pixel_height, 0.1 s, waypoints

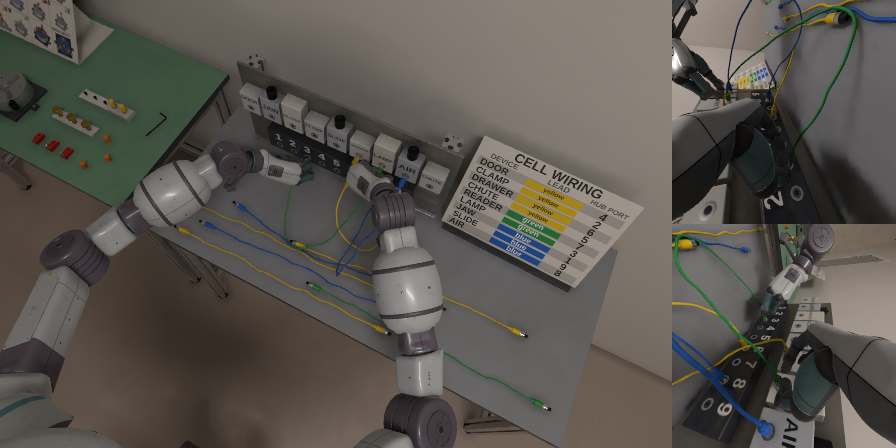R 105 1054 644, 41 61 68, -86 0 51, 2, tips 25 43 133, 30 73 135, 8 56 79. L -108 1183 751, 37 62 69, -88 -1 48, 2, tips 24 -42 133, 27 -73 136, 9 -56 79. Base. Camera 1279, 0 91 42, 100 0 0

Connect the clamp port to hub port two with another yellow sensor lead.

R369180236500500500504t500497500i498504500m500499507 L292170115500500500504t500503500i499496500m500502508 B500500500
